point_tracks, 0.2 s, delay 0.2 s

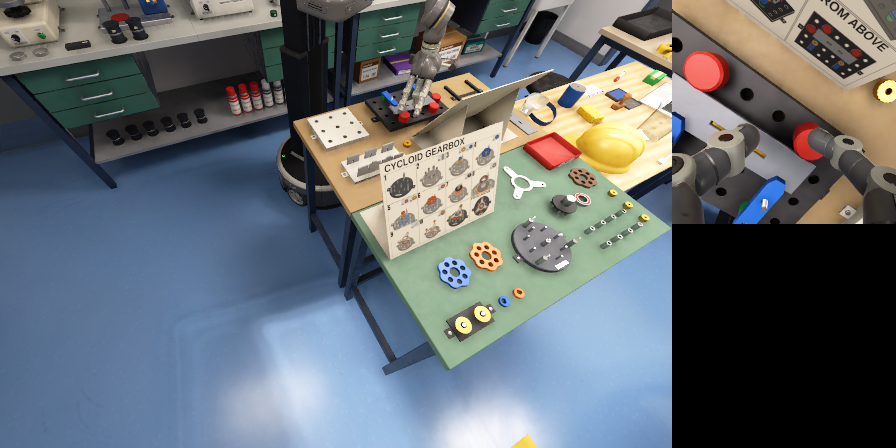R 329 -494 1101, 4 58 82, -50 72 -48, 42, tips 0 -33 175, 30 125 157, 0 31 178, -30 124 157. Base. Camera 1588, 4 -54 -84
0: (425.2, 65.9, 1.003)
1: (421.3, 93.5, 1.116)
2: (415.7, 101.4, 1.086)
3: (0.000, -0.033, 0.175)
4: (0.030, 0.125, 0.157)
5: (0.000, 0.031, 0.178)
6: (-0.030, 0.124, 0.157)
base: (0.000, 0.000, 0.000)

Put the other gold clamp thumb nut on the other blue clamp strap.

0: (419.0, 82.2, 0.962)
1: (413.3, 107.0, 1.079)
2: (416.5, 117.4, 1.047)
3: (0.000, -0.034, 0.175)
4: (0.030, 0.124, 0.157)
5: (0.000, 0.031, 0.179)
6: (-0.030, 0.124, 0.158)
base: (0.000, 0.000, -0.001)
